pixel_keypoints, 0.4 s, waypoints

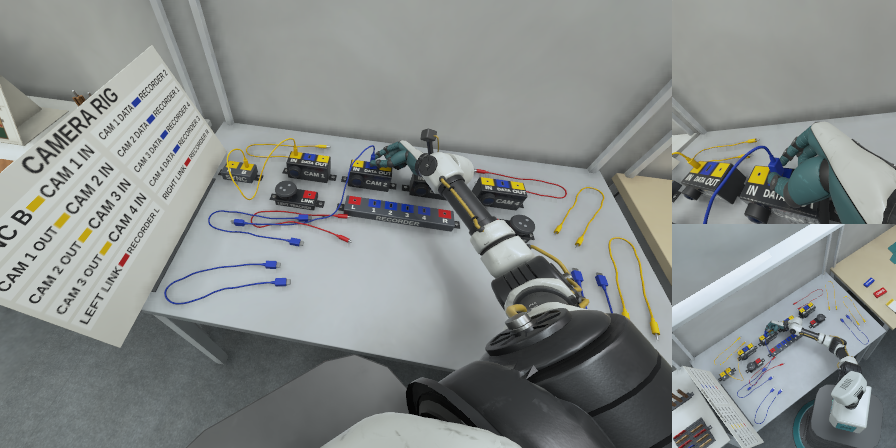R 111 -175 821, -86 18 48, 17 -77 61, 5, tips 22 35 123, 15 64 126, 7 45 62, -10 43 55, -22 42 50. Base. Head -29 50. Camera 1402, 3 -60 -80

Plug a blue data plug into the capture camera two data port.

R570356444537403477538391485t494491501i499504499m500499508r500497507l501498505 B500500500
